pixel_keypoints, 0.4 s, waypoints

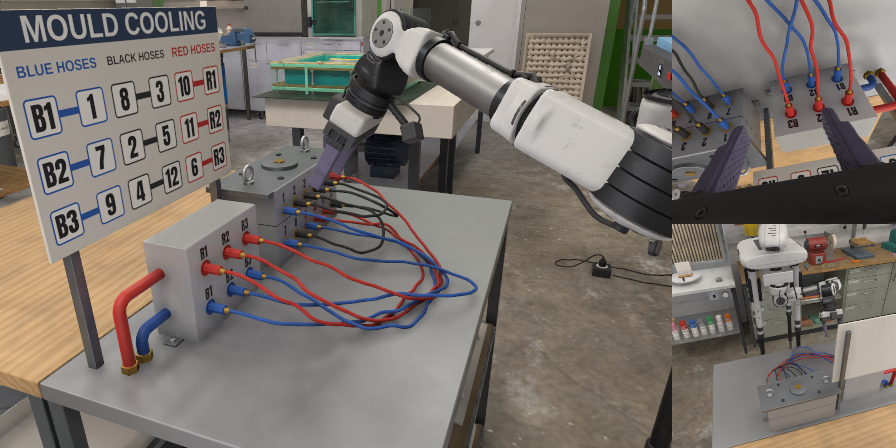R -13 -79 814, -44 74 50, -37 36 -86, 70. Base. Camera 489, -2 -92 -38

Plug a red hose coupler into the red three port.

done
